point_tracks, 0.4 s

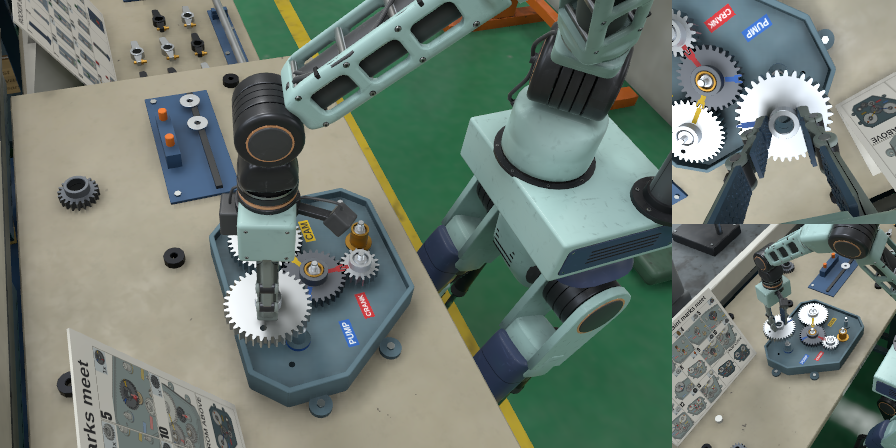R -85 86 828, -8 66 75, 4 75 -66, 33. Base. Camera 828, 7 -65 -75
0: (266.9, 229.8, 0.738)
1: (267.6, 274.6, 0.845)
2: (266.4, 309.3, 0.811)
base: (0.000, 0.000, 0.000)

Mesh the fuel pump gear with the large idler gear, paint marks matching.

0: (301.4, 235.8, 0.745)
1: (300.0, 283.3, 0.848)
2: (297.0, 309.5, 0.822)
